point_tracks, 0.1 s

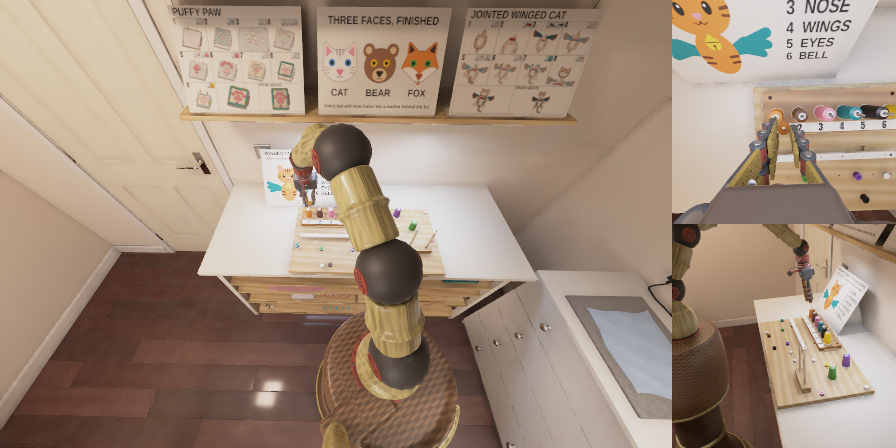R -122 -107 1046, 1 47 88, 100 1 -1, 17. Base. Camera 1812, 0 -60 -80
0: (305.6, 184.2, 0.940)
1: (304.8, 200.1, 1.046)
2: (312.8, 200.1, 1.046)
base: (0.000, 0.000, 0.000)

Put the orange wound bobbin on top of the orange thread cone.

0: (302.4, 183.7, 0.951)
1: (303.6, 199.3, 1.057)
2: (307.9, 199.4, 1.057)
